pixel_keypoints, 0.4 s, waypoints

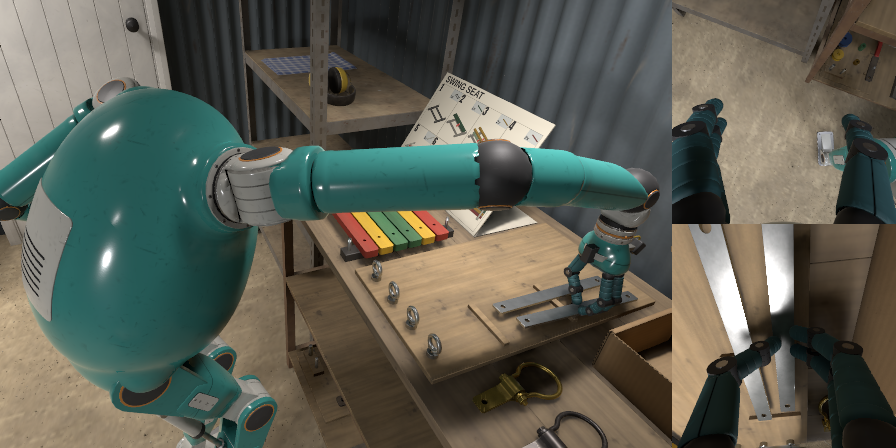R 462 146 862, -7 86 51, 35 50 -79, 8, tips 0 -11 144, 12 14 146, -12 14 146. L -457 82 1401, 36 54 76, 65 43 -62, 126, tips 0 75 145, 12 -74 147, -12 -74 147. Base. Camera 1441, 3 -83 -55

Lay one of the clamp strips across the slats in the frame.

R770524488742599485750609493t500513494i500489496m500489496 L325507500
